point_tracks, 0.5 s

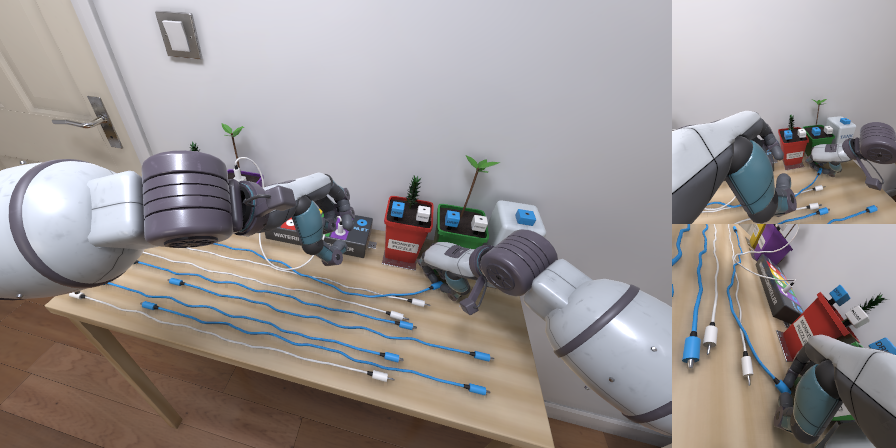R 243 143 732, 15 63 76, -54 -59 60, 1, tips 24 43 133, 27 73 134, 9 54 92. L 16 25 501, 56 63 54, -22 74 -63, 13, tips 24 -35 133, 26 -82 135, 9 -55 93. Base. Camera 578, 2 -76 -65
0: (445.0, 255.9, 0.641)
1: (442.3, 287.3, 0.726)
2: (435.8, 281.1, 0.738)
3: (0.024, 0.043, 0.133)
4: (0.027, 0.073, 0.134)
5: (0.009, 0.054, 0.092)
10: (298.4, 187.2, 0.436)
11: (343.1, 247.0, 0.490)
12: (347.2, 230.9, 0.511)
13: (0.024, -0.035, 0.133)
14: (0.026, -0.082, 0.135)
15: (0.009, -0.055, 0.093)
base: (0.000, 0.000, 0.000)

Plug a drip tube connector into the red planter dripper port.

0: (446.3, 248.3, 0.615)
1: (443.1, 283.0, 0.698)
2: (436.4, 276.8, 0.711)
3: (0.026, 0.054, 0.128)
4: (0.029, 0.063, 0.130)
5: (0.009, 0.053, 0.085)
10: (328.4, 195.3, 0.429)
11: (370.3, 255.1, 0.483)
12: (373.4, 238.3, 0.504)
13: (0.025, -0.034, 0.133)
